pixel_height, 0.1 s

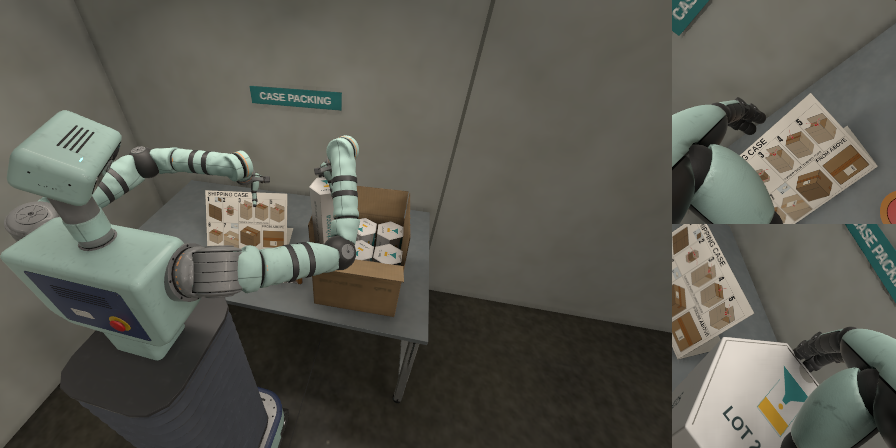R -31 585 901, -2 100 2, -35 -2 93, 81, tips 12 -19 99, 18 97 100, 4 93 104. L -274 632 913, 3 100 2, 4 2 -100, 81, tips 13 32 89, 18 -110 90, 4 -111 90. Base. Camera 1157, 0 64 77, 100 0 0

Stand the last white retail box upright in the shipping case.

R326195530500500500500t501527506i499483505m500487501 L257194526500500500500m500499500 B500500500
